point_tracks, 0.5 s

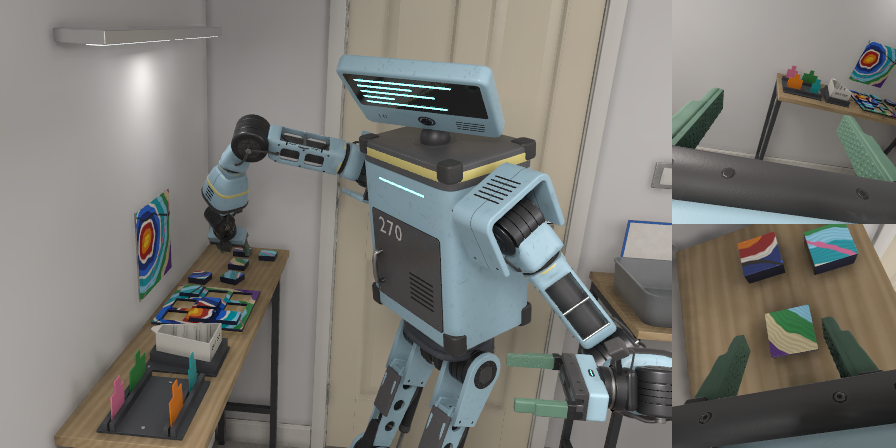R -323 85 1968, 8 49 87, 99 10 -14, 71. L 286 247 965, -99 -3 16, 16 -35 92, 110. Base. Camera 782, 5 -95 -31
0: (225.5, 231.4, 1.864)
1: (220.5, 248.0, 1.974)
2: (247.7, 250.9, 1.962)
10: (597.6, 386.1, 0.945)
11: (512.6, 357.5, 1.025)
12: (521.9, 406.3, 0.905)
base: (0.000, 0.000, 0.000)

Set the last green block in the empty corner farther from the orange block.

0: (228.4, 239.0, 1.886)
1: (223.3, 255.0, 1.997)
2: (250.2, 257.9, 1.984)
10: (597.6, 386.1, 0.946)
11: (512.6, 357.5, 1.025)
12: (521.8, 406.3, 0.905)
